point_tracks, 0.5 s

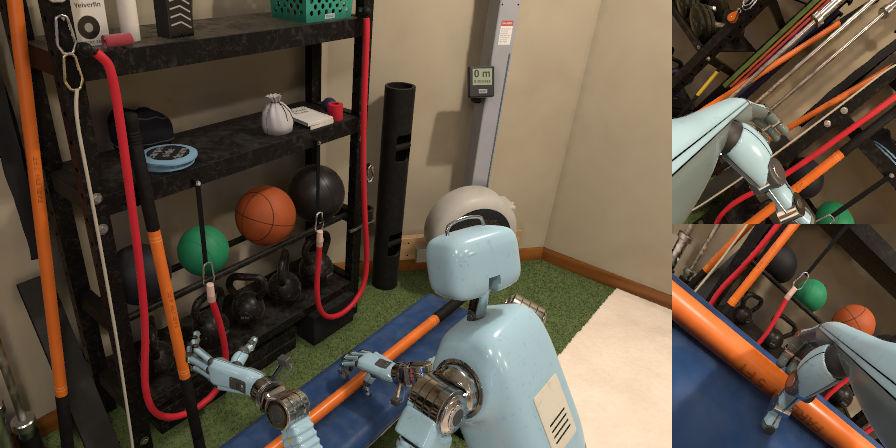R 61 474 1650, -22 77 60, -76 -52 39, 72, tips 16 43 128, 25 131 127, 6 131 127, -11 131 122, -27 132 106. L -259 271 1284, -1 -47 88, 100 6 5, 108, tips 16 -23 127, 25 -155 128, 7 -156 127, -12 -156 123, -28 -156 103. Camera 1660, 3 -88 -47
0: (365.7, 356.1, 1.579)
1: (367.5, 391.1, 1.632)
2: (343.8, 371.7, 1.668)
3: (0.016, 0.043, 0.128)
4: (0.025, 0.131, 0.127)
5: (0.006, 0.131, 0.127)
6: (-0.011, 0.131, 0.122)
7: (-0.027, 0.132, 0.106)
10: (214.5, 376.6, 1.178)
11: (251.3, 340.9, 1.287)
12: (195.9, 338.2, 1.281)
13: (0.016, -0.023, 0.127)
14: (0.025, -0.155, 0.128)
15: (0.007, -0.156, 0.127)
16: (-0.012, -0.156, 0.123)
17: (-0.028, -0.156, 0.103)

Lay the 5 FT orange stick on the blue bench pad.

0: (365.9, 357.3, 1.581)
1: (367.1, 391.5, 1.636)
2: (344.9, 373.3, 1.669)
3: (0.016, 0.048, 0.128)
7: (-0.027, 0.134, 0.106)
10: (214.5, 376.3, 1.179)
11: (251.1, 340.7, 1.287)
12: (196.0, 338.0, 1.281)
13: (0.016, -0.023, 0.126)
14: (0.025, -0.154, 0.128)
16: (-0.011, -0.156, 0.122)
